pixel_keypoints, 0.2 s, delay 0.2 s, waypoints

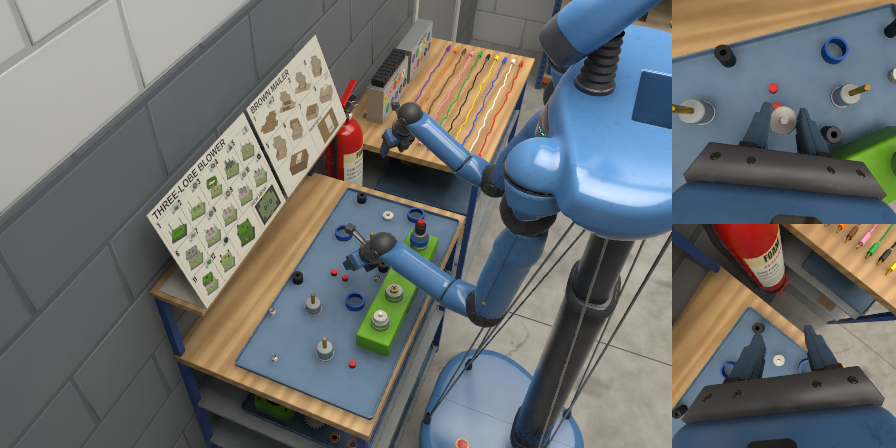R 185 -244 2098, -15 36 92, 91 -30 27, 55. L 52 113 1916, -34 25 91, 80 -43 41, 37. Base. Camera 1557, -2 -70 -71

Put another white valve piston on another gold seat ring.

R564362500545393500565384500 L557558466547564468535575470 B500500500
